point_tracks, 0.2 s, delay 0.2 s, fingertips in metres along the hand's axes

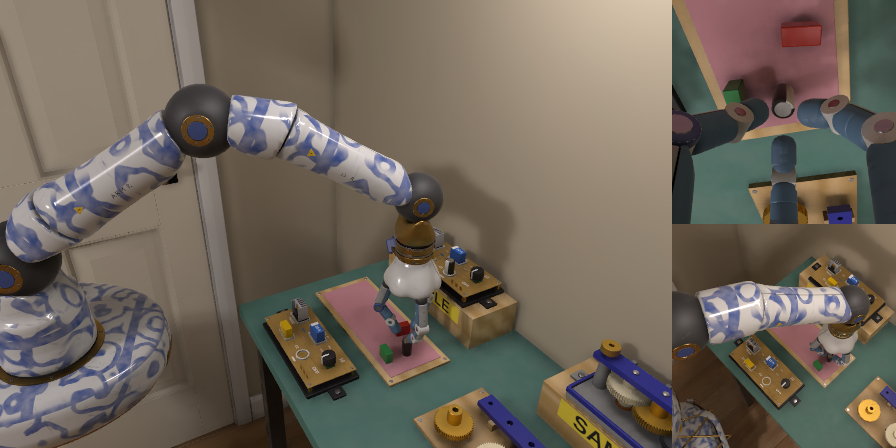R 125 180 893, 1 87 49, 97 11 -22, 22, tips 0 -20 146, 16 9 145, -16 9 146. Base. Camera 658, -2 -87 -49
0: (411.9, 269.5, 0.835)
1: (395.4, 325.6, 0.898)
2: (419.9, 329.3, 0.889)
3 thumb: (0.000, -0.020, 0.146)
4 index: (0.016, 0.009, 0.145)
5 middle: (-0.016, 0.009, 0.146)
base: (0.000, 0.000, 0.000)

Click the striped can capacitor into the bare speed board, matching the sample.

0: (410.9, 277.7, 0.842)
1: (393.3, 332.5, 0.906)
2: (420.3, 336.8, 0.896)
3 thumb: (0.000, -0.022, 0.147)
4 index: (0.019, 0.011, 0.147)
5 middle: (-0.018, 0.011, 0.147)
